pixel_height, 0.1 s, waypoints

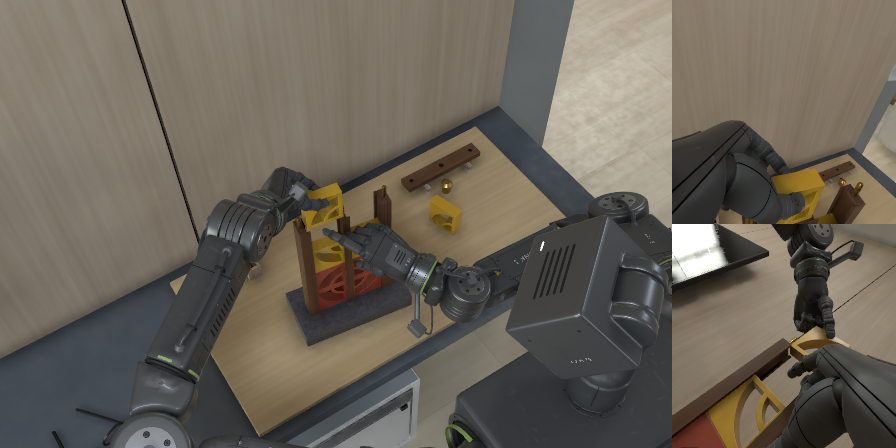R -40 1090 757, -72 44 54, -50 -87 4, 60, tips 12 -10 103, 13 89 103, 5 36 62, -8 34 55, -18 33 50. L -74 964 765, 69 67 28, 40 -2 -92, 8, tips 13 -25 104, 13 -52 105, 6 -38 52, -9 -36 47, -18 -35 43. Base. Camera 1304, -4 80 59, 100 5 0

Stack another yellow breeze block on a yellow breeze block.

R344248214500499499501t500499500i500501500m500500500l500500500 L318202322500500500492t501489497i501510497m500500500r500500500l500500500 B500500500
